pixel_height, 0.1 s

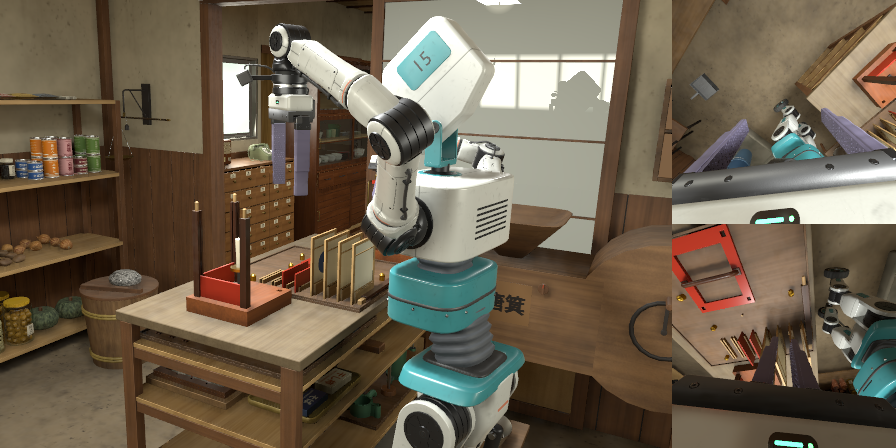R 143 356 1839, -23 93 -29, 67 -7 -74, 21. L -85 173 1115, 0 100 0, -37 0 93, 128. Base. Camera 604, 1 22 98, 100 -3 0

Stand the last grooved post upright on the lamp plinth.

R377209240499497501514 L288182431
